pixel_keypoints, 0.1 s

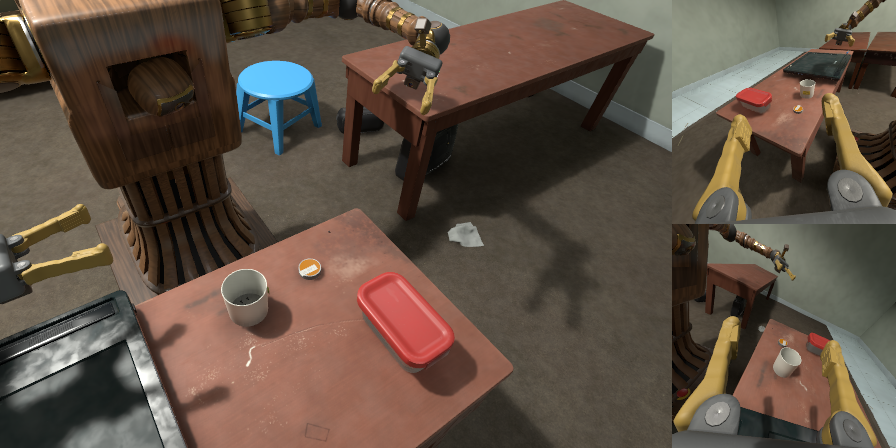R -334 14 568, 78 -37 50, 62 46 -63, 100. L 131 -254 829, -42 75 -51, -90 -43 10, 89. Camera 660, 5 -69 -72

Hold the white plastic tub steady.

R150571500244485500266548500 L579268483533315509580344500
